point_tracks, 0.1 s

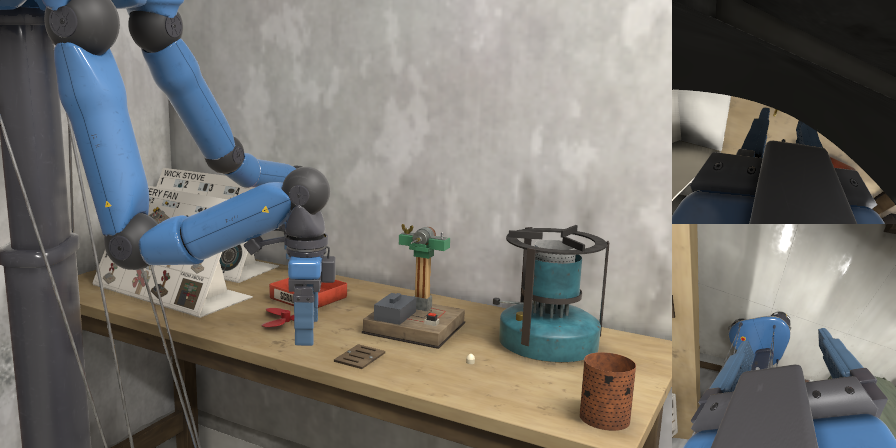R -47 165 1249, 0 97 24, -4 24 -97, 94. L -110 90 2205, -1 97 24, 93 9 -36, 40. Base. Camera 666, 0 -97 -24
0: (305.4, 253.6, 1.221)
1: (308.6, 312.3, 1.304)
2: (302.9, 337.8, 1.194)
10: (296.4, 213.6, 2.176)
11: (306.3, 255.4, 2.194)
12: (287.1, 253.1, 2.215)
base: (0.000, 0.000, 0.000)

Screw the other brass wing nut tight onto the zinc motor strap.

0: (305.4, 253.6, 1.221)
1: (308.7, 312.3, 1.304)
2: (303.0, 337.8, 1.194)
10: (294.2, 217.6, 2.182)
11: (304.1, 259.3, 2.199)
12: (285.0, 256.9, 2.221)
